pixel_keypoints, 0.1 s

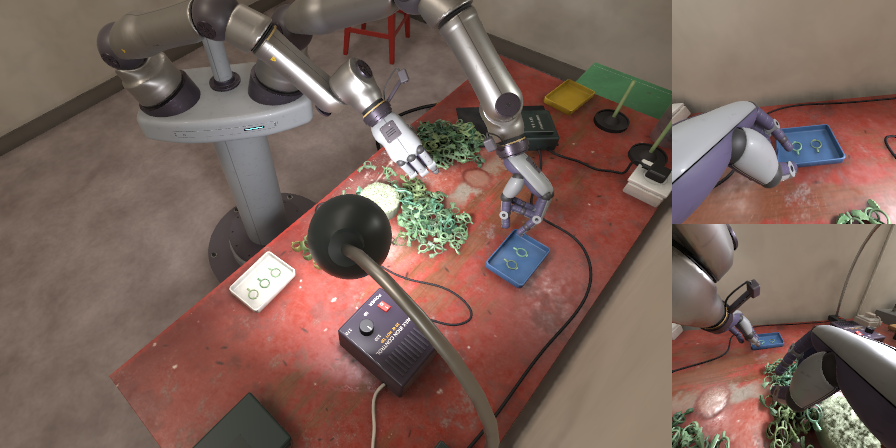R 205 -127 971, 61 47 65, 21 68 -70, 0, tips 17 35 137, 24 67 138, 6 36 98, -11 31 88. L 381 3 934, -20 87 44, -85 -38 36, 1, tips 17 -35 137, 24 -68 138, 5 -37 99, -11 -30 88. Camera 817, -6 -59 -80

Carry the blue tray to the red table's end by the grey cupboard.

R563365500590410498591416502t500500500i500500500m500500501r500500500 L696432513669505513678510513t500500500i500500500m500499500r500500500
